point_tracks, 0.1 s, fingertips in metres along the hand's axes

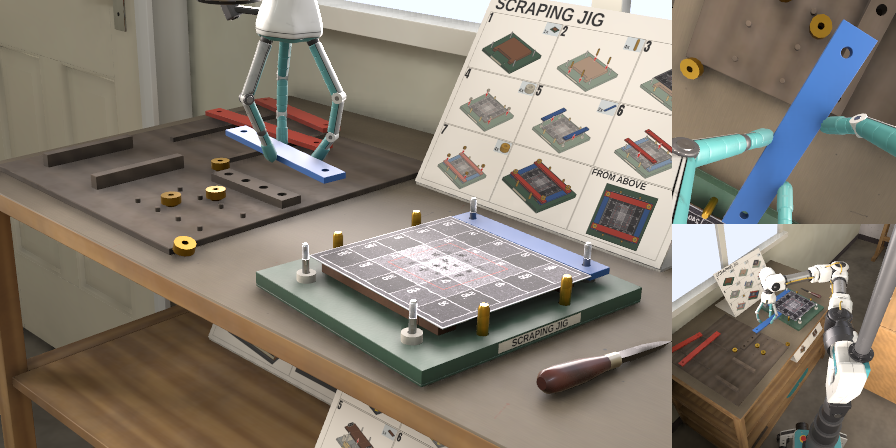R -66 -95 1362, -6 93 36, 79 -18 58, 57, tips 0 -18 201, 37 23 199, -37 23 199. Base. Camera 508, 0 -93 -36
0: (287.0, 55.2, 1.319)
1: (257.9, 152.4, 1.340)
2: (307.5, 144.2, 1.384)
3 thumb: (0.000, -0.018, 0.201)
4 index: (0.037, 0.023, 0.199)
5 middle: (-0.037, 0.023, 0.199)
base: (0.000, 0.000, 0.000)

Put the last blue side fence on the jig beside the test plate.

0: (302.8, 68.4, 1.253)
1: (277.0, 169.6, 1.277)
2: (318.8, 162.5, 1.313)
3 thumb: (0.000, -0.001, 0.196)
4 index: (0.034, 0.010, 0.198)
5 middle: (-0.035, 0.011, 0.198)
